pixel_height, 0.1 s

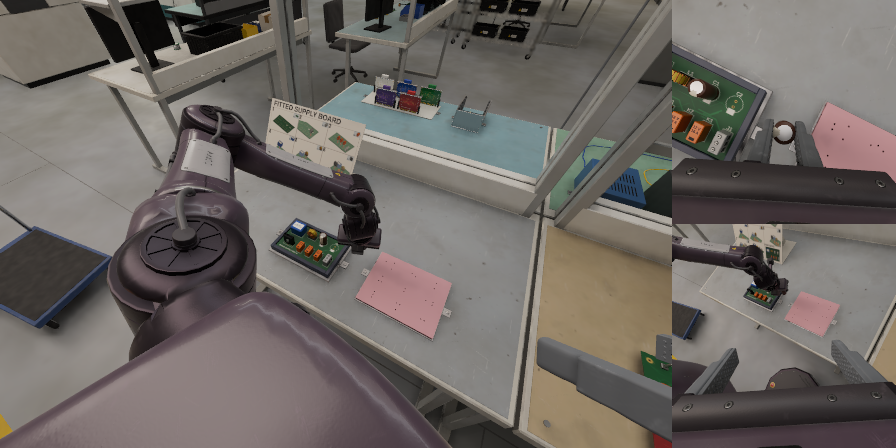R 209 210 57, -23 74 64, 97 22 9, 110. L 68 645 484, 7 91 40, 99 -1 -16, 24. Base. Camera 742, 0 75 66, 100 0 0

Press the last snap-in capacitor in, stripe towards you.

R624355532 L349240096500458501477 B500500500
